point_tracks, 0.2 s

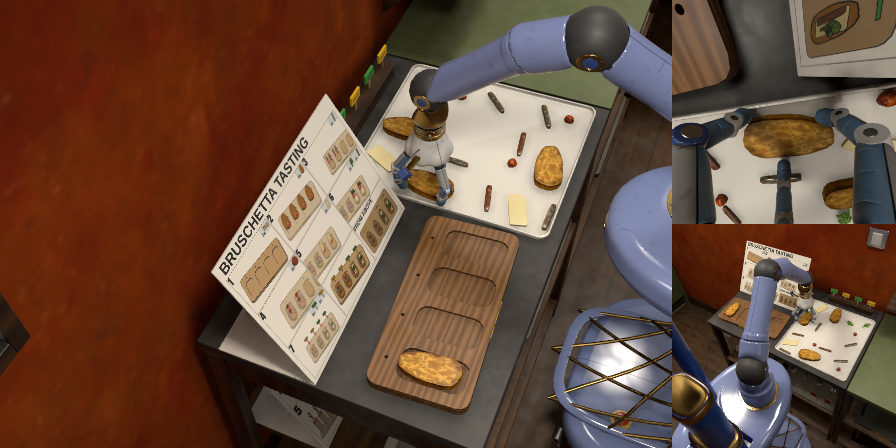R 184 -82 1686, 7 61 79, -43 -69 58, 81, tips 0 -49 146, 42 24 146, -42 24 146. Base. Camera 1309, -7 -62 -78
0: (428.2, 140.6, 1.591)
1: (440.0, 199.2, 1.656)
2: (414.9, 165.7, 1.715)
3: (0.000, -0.049, 0.146)
4: (0.042, 0.024, 0.146)
5: (-0.042, 0.024, 0.146)
base: (0.000, 0.000, 0.000)

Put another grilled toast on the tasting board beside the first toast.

0: (430.4, 141.3, 1.600)
1: (441.9, 199.6, 1.665)
2: (416.8, 166.1, 1.723)
